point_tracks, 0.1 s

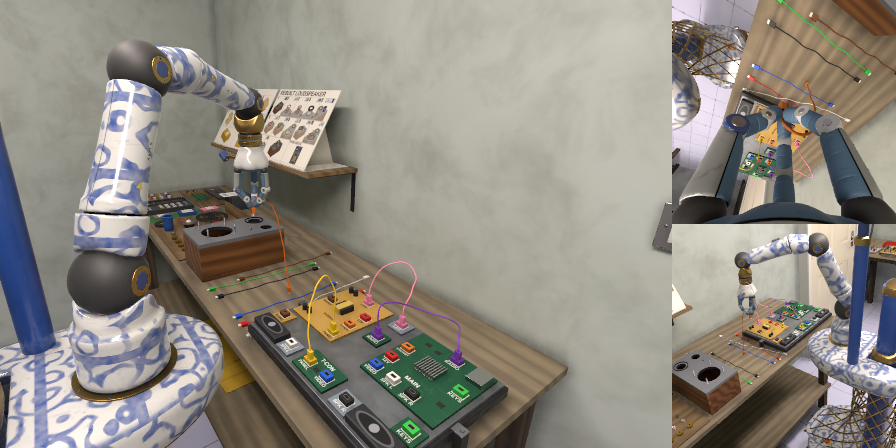R -220 -59 1014, -2 94 34, 82 -18 54, 1, tips 0 -11 148, 7 4 146, -6 4 146. Base. Camera 588, 2 -94 -33
0: (250.1, 155.9, 0.973)
1: (248.8, 201.4, 1.008)
2: (256.3, 200.3, 1.019)
3: (0.000, -0.011, 0.148)
4: (0.007, 0.004, 0.146)
5: (-0.006, 0.004, 0.146)
base: (0.000, 0.000, 0.000)

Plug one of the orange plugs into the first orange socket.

0: (252.0, 131.9, 0.959)
1: (251.0, 179.0, 0.993)
2: (258.1, 178.1, 1.004)
3: (0.000, -0.008, 0.146)
4: (0.006, 0.003, 0.145)
5: (-0.005, 0.003, 0.145)
